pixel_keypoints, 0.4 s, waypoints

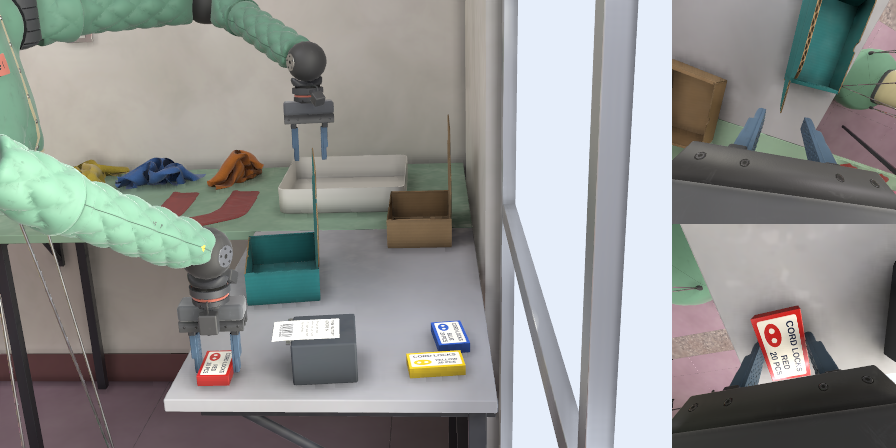R -206 245 1546, 5 95 32, 100 -3 -6, 55. L -58 -157 2004, 4 97 23, -100 5 -6, 50. Base. Camera 736, -5 -95 -32

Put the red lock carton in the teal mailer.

R373556489361649495398655485 L471316500 B500500500
